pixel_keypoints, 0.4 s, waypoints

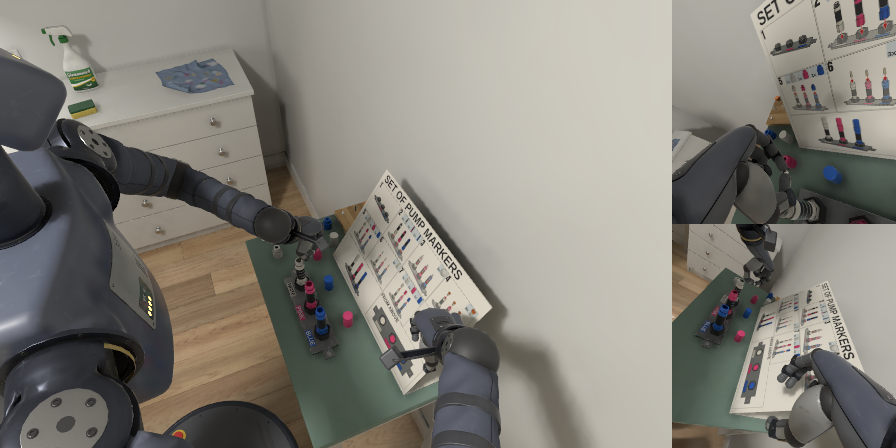R 160 231 772, 3 68 73, -8 -73 68, 45, tips 15 16 124, 23 77 125, 6 77 125, -10 40 66, -22 40 60. L -57 70 1039, 3 68 73, -46 66 -59, 0, tips 18 -35 106, 19 -54 108, 7 -45 65, -10 -42 58, -22 -41 52. Camera 929, -3 -68 -73

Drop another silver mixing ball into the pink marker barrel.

R595636500t500500500i500500500m500500500r500500500l500500499 L468522437470579440476566445t501497498i501503497m500501500r500500500l501500501
